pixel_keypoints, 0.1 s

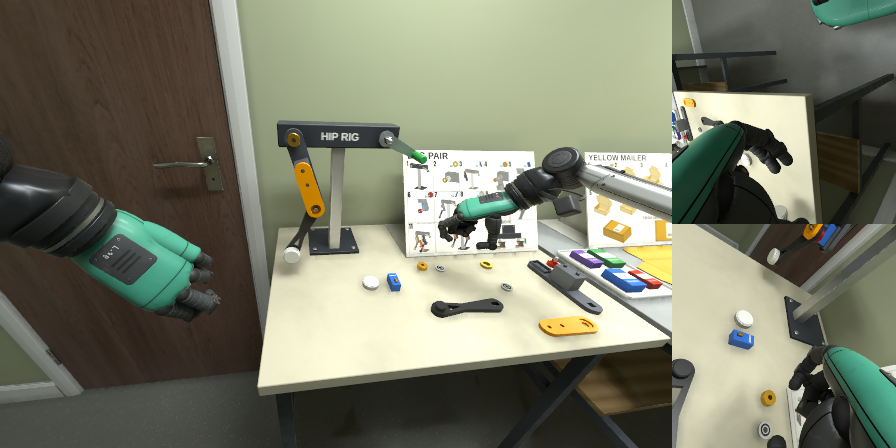R 283 49 544, -5 82 56, -93 -24 27, 30, tips 16 16 107, 16 78 108, 6 43 74, -10 40 66, -21 39 60. L -209 83 335, -13 27 95, -79 -61 6, 52, tips 15 -13 125, 24 -80 126, 6 -81 125, -10 -40 66, -21 -39 59. Base. Camera 405, 4 -87 -48

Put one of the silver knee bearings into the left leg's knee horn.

R664477551656551530632542534t500499500i500500500m500500500r500500500l500500500 L287583500t500500500i500500500r500500500l500500500 B500500500
